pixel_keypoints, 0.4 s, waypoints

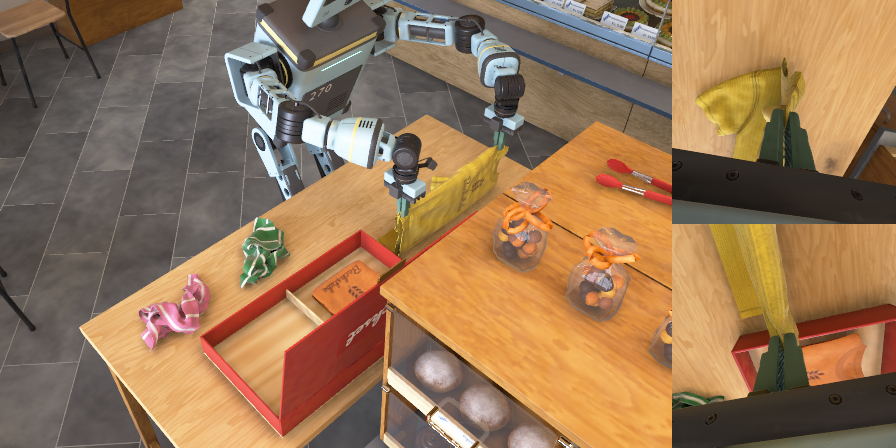R 187 -36 1827, 2 73 68, 68 49 -55, 4. L 506 -245 2038, 2 73 68, 68 49 -55, 4. Base. Camera 1433, -2 -72 -69

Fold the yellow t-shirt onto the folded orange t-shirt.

R558427516556477512561480514 L658333513657384511653382509
